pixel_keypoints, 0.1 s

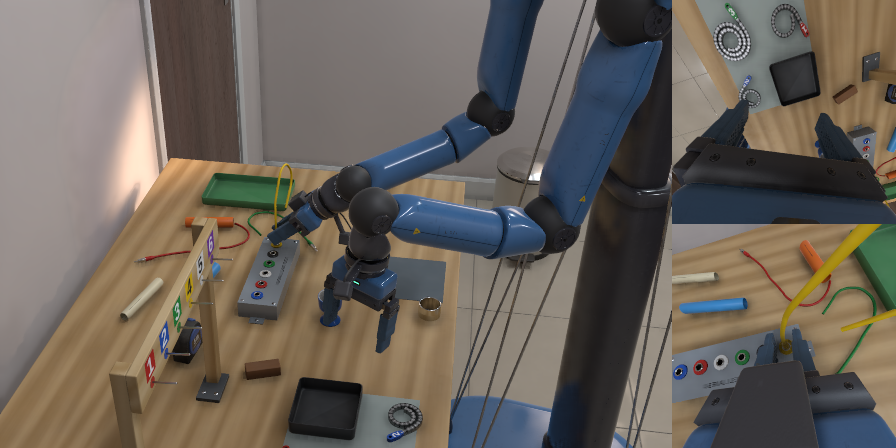R -127 20 1896, -74 46 50, 23 -52 82, 24. L 33 171 1422, -10 85 52, -81 -38 45, 94. Base. Camera 1109, 1 -84 -54

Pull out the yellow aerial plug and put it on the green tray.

R479475502436521502442505502 L528565500 B500500500
